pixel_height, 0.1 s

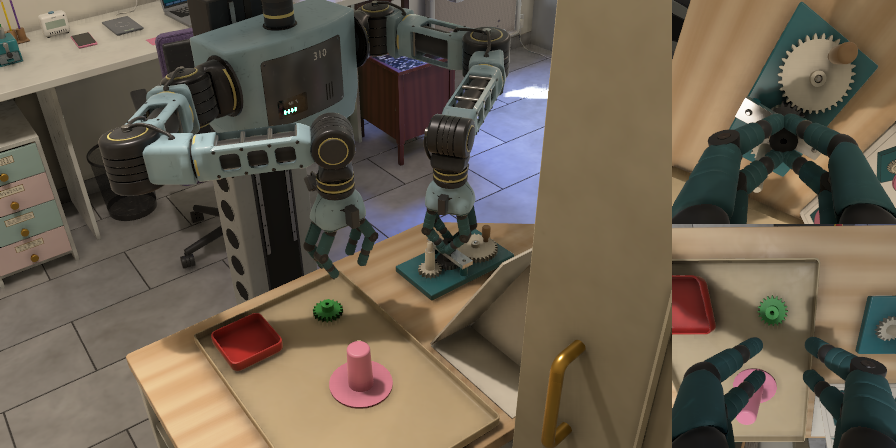R -42 730 966, 0 100 -1, 84 0 54, 39, tips 19 -27 131, 19 27 131, -19 27 131, -19 -27 131. L 152 798 1089, 0 100 0, 91 0 -42, 0, tips 19 6 130, 19 -6 130, -19 -5 130, -19 3 129. Base. Camera 862, -4 56 83, 100 7 0

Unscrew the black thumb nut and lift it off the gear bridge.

R341258132500500500501t500500500i500500500m500500500r500500500 L449241064500432500500t500495498i500510495m500508497r500493496 B500500500
